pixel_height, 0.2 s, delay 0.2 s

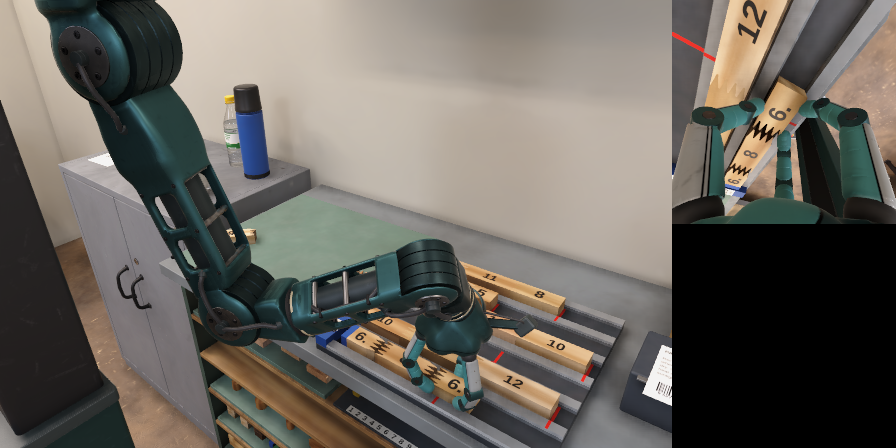R 135 539 516, 0 100 1, -66 1 -75, 43, tips 0 -34 152, 24 14 151, -24 14 151. Base. Camera 579, -2 46 89, 100 5 0

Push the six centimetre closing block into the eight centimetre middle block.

R435379039500500500485t500512496i499493499m500494499 B500500500
